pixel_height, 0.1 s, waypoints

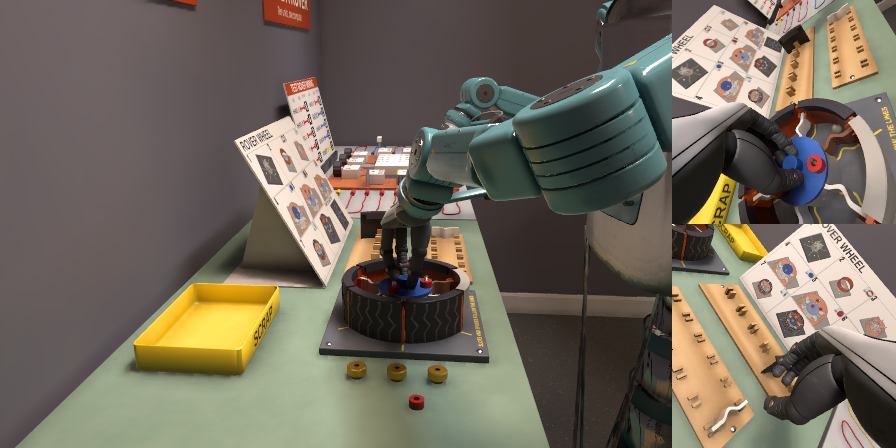R 206 278 1246, 0 100 0, -98 0 -21, 24, tips 15 27 124, 24 66 125, 6 66 125. L 97 320 830, 0 100 0, 44 0 -90, 16, tips 15 -30 125, 24 -61 126, 7 -61 126. Base. Camera 387, -1 27 96, 100 2 0

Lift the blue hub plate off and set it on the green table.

R433187108500500500501t500500500i500500500m500500500 L404275066500500500484t501488497i499504498m499503498 B500500500
